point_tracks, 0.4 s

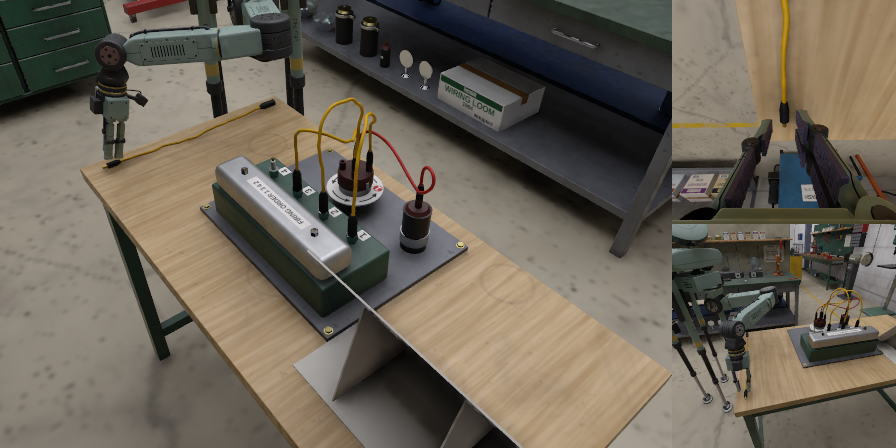R -564 -190 1410, -23 83 51, 61 53 -58, 29. Base. Camera 864, 1 -74 -67
0: (111.0, 102.2, 1.349)
1: (105.8, 142.7, 1.424)
2: (113.3, 151.7, 1.395)
base: (0.000, 0.000, 0.000)

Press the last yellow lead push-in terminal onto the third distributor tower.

0: (113.6, 114.1, 1.367)
1: (108.7, 153.7, 1.442)
2: (115.9, 162.1, 1.416)
